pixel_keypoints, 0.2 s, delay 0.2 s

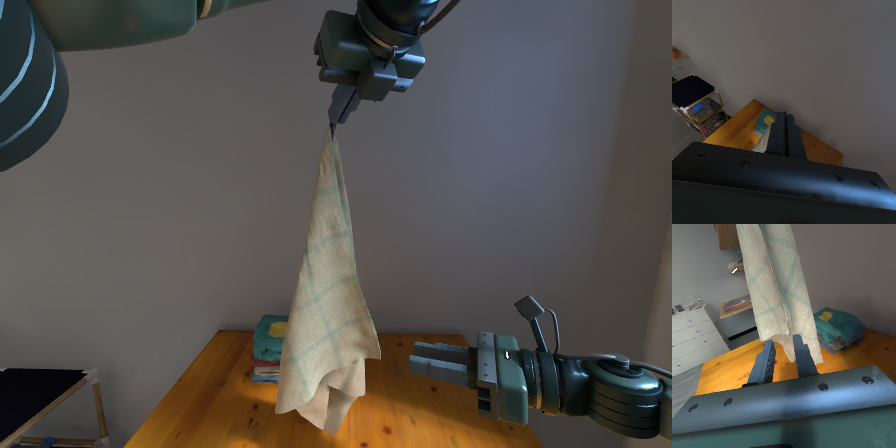R 121 191 398, -89 3 46, 45 -15 88, 26. L 4 -157 393, -35 30 89, 92 -7 38, 2. Base. Head 0 10. Camera 1265, 0 -98 -18

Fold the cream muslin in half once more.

R647714577554703559561677555 L543219500510334502493332498 B500500500
